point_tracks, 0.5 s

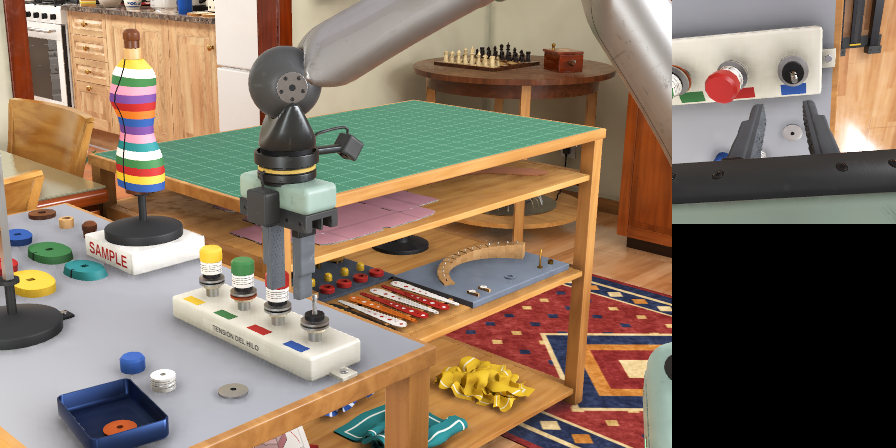R -53 65 1047, 0 96 29, 69 20 -69, 35. Base. Camera 465, 0 -96 -29
0: (286.0, 177.3, 1.013)
1: (272.3, 275.5, 1.066)
2: (304.5, 287.6, 1.028)
base: (0.000, 0.000, 0.000)

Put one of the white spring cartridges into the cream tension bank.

0: (188.0, 214.7, 0.985)
1: (178.1, 313.3, 1.039)
2: (209.1, 328.0, 0.999)
